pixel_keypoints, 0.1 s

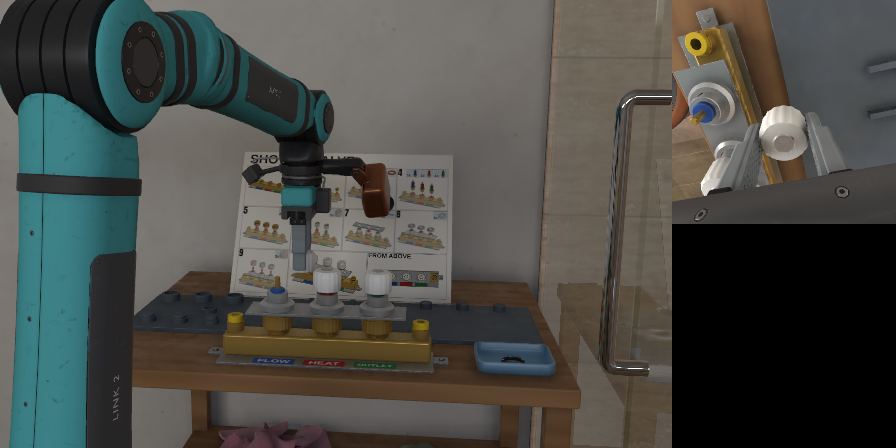R -54 56 1254, -1 98 19, 10 -18 98, 40. Camera 421, 1 -98 -19

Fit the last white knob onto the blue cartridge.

R447421453445544458450533450
